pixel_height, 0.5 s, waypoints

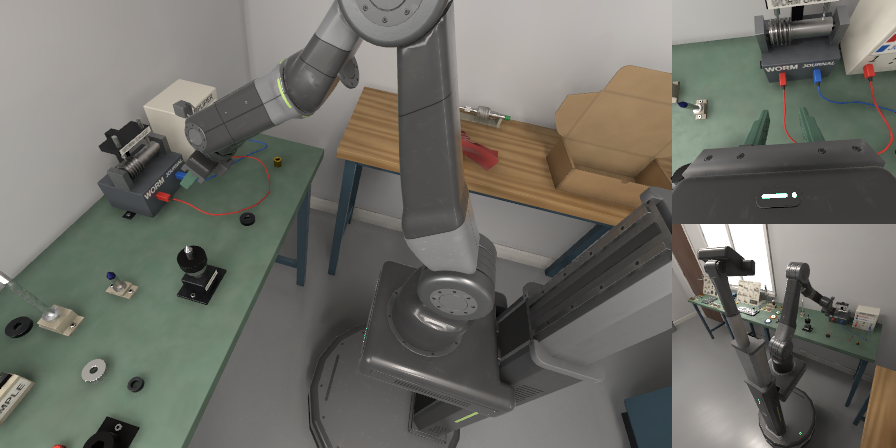R -273 511 548, -58 80 16, 26 0 96, 42. Base. Camera 662, 8 76 64, 99 -10 0

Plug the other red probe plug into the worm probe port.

R195174158500500500500 B500500500
